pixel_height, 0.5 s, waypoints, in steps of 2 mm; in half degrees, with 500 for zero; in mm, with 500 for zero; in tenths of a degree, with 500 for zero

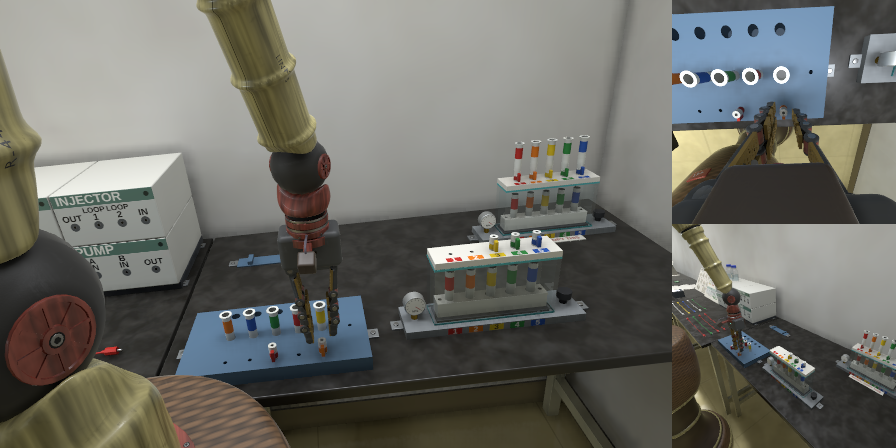R -67 467 607, 0 100 0, 100 0 6, 26. Base. Camera 1352, -4 43 90, 100 9 0

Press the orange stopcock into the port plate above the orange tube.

R320327439500500500499 B500500500
